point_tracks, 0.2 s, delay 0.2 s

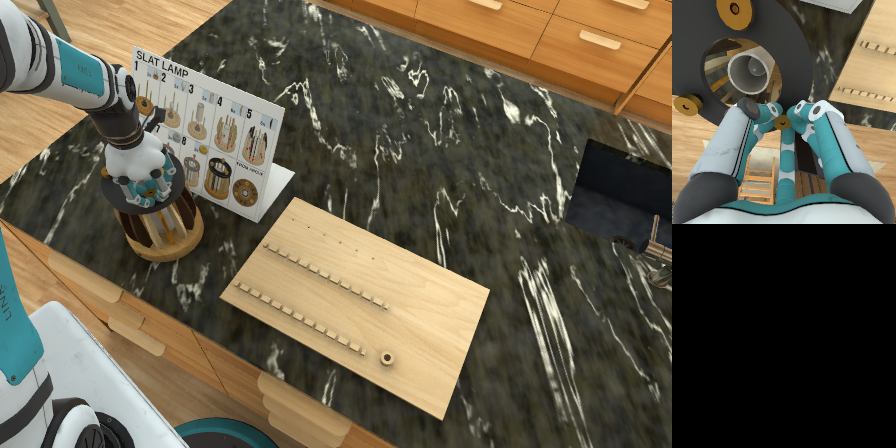R -365 -63 882, -6 56 83, 34 79 -51, 18, tips 0 -17 147, 15 -1 145, 11 11 146, -6 18 147, -15 -10 146. Base. Camera 954, 7 -55 -83
0: (131.2, 148.7, 0.783)
1: (149.1, 183.7, 0.892)
2: (151.5, 198.3, 0.873)
3: (0.000, -0.017, 0.147)
4: (0.015, -0.001, 0.145)
5: (0.011, 0.011, 0.146)
6: (-0.006, 0.018, 0.147)
7: (-0.015, -0.010, 0.146)
base: (0.000, 0.000, 0.000)

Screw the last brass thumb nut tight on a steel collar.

0: (130.4, 148.7, 0.783)
1: (148.9, 186.4, 0.888)
2: (150.3, 195.4, 0.877)
3: (0.001, -0.007, 0.142)
4: (0.008, 0.001, 0.142)
5: (-0.004, 0.007, 0.139)
6: (-0.006, -0.003, 0.138)
7: (-0.003, -0.001, 0.139)
